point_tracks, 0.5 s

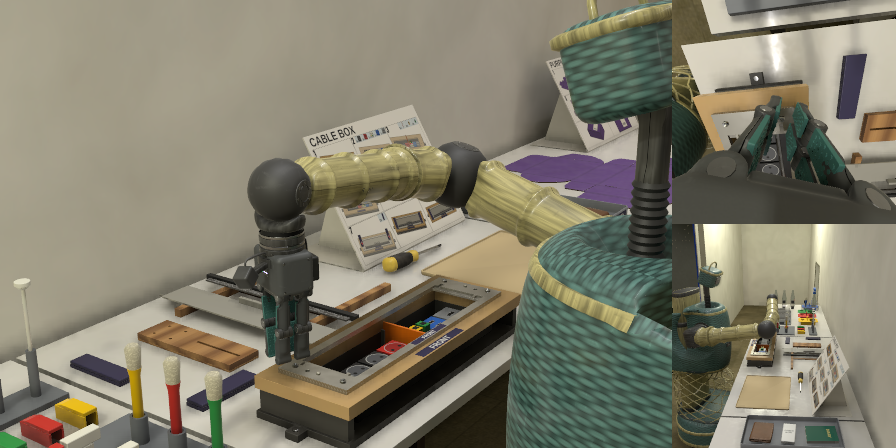R -70 173 1393, 3 95 30, -50 -25 83, 18. Base. Camera 698, -2 -95 -30
0: (282.3, 265.3, 1.356)
1: (292.5, 348.8, 1.377)
2: (280.1, 339.4, 1.409)
base: (0.000, 0.000, 0.000)

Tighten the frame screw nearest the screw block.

0: (282.2, 269.0, 1.358)
1: (292.4, 352.4, 1.378)
2: (280.0, 343.0, 1.410)
